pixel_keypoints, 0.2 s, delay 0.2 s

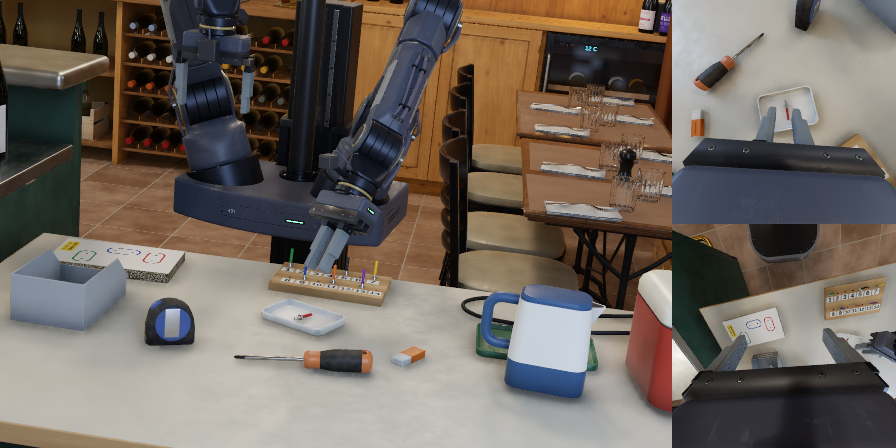R -218 -217 1989, -9 95 28, 96 16 -24, 110. L -28 64 1822, -44 87 -23, -66 -14 74, 22. Camera 1474, 9 -96 -28

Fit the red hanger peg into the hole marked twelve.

R381216500 L507507506464594501484604505
